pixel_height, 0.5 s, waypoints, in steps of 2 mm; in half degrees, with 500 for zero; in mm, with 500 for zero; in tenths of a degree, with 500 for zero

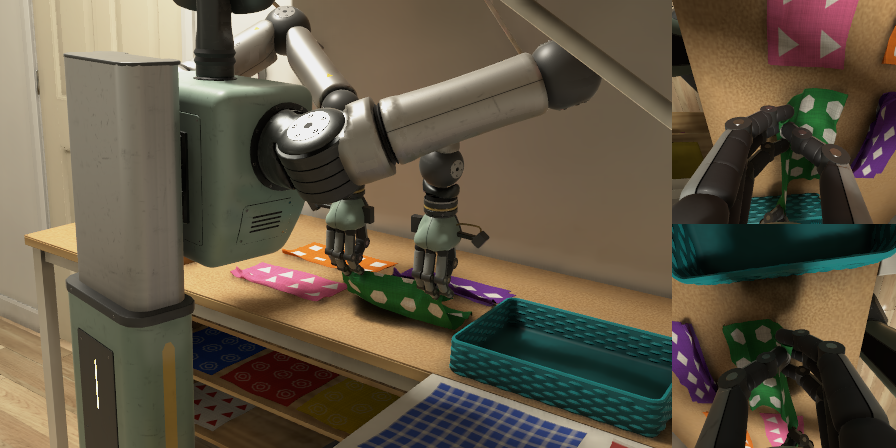R 202 499 1307, 5 100 7, -61 9 -79, 0, tips 0 -5 143, 23 0 144, 0 12 148, -23 2 145. L 43 501 1424, 5 100 8, 62 -9 78, 0, tips 0 6 144, 23 1 144, 0 -11 148, -23 1 144. Base. Camera 1373, 1 28 96, 100 -3 0

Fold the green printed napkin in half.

R435290436498500502500t500508496i500500500m500490496r500499499 L346267435499499502500t500491495i500499500m500512495r500500500 B500500500
